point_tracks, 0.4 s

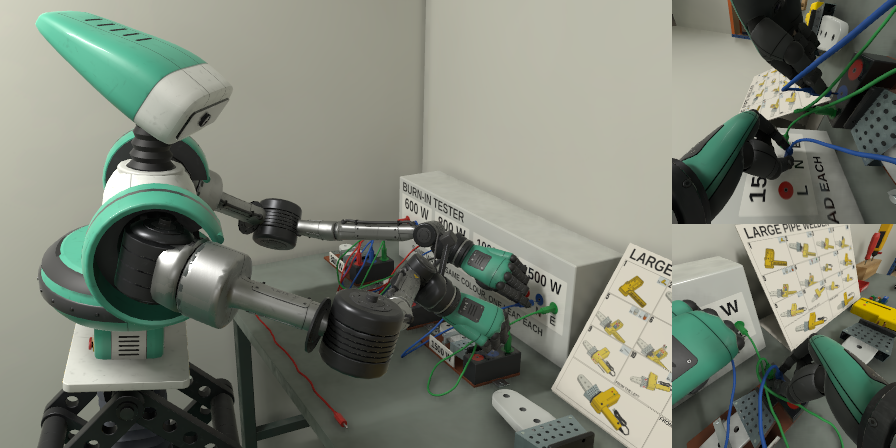R 292 205 1383, 34 54 77, 83 21 -52, 2, tips 13 35 124, 16 58 126, 6 44 67, -10 42 60, -22 41 55. L 360 150 1449, 75 59 31, -35 -4 94, 2, tips 13 -34 125, 16 -58 126, 6 -44 67, -10 -41 60, -21 -41 55. Base. Camera 1559, -2 -94 -34
0: (480.2, 304.1, 1.291)
1: (487.2, 332.3, 1.389)
2: (498.2, 335.6, 1.378)
3: (0.013, 0.035, 0.124)
4: (0.016, 0.058, 0.126)
5: (0.006, 0.044, 0.067)
6: (-0.010, 0.042, 0.060)
7: (-0.022, 0.041, 0.055)
10: (478.1, 265.2, 1.412)
11: (517.7, 299.7, 1.459)
12: (524.3, 301.2, 1.438)
13: (0.013, -0.034, 0.125)
14: (0.016, -0.058, 0.126)
15: (0.006, -0.044, 0.067)
16: (-0.010, -0.041, 0.060)
17: (-0.021, -0.041, 0.055)
base: (0.000, 0.000, 0.000)

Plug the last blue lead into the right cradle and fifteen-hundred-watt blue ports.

0: (479.5, 307.0, 1.293)
1: (487.0, 335.1, 1.390)
2: (497.1, 338.1, 1.380)
3: (0.015, 0.041, 0.122)
4: (0.017, 0.052, 0.124)
7: (-0.021, 0.040, 0.054)
10: (481.1, 263.6, 1.415)
11: (520.8, 298.2, 1.461)
12: (526.9, 299.6, 1.442)
13: (0.014, -0.040, 0.123)
14: (0.017, -0.052, 0.124)
15: (0.006, -0.044, 0.068)
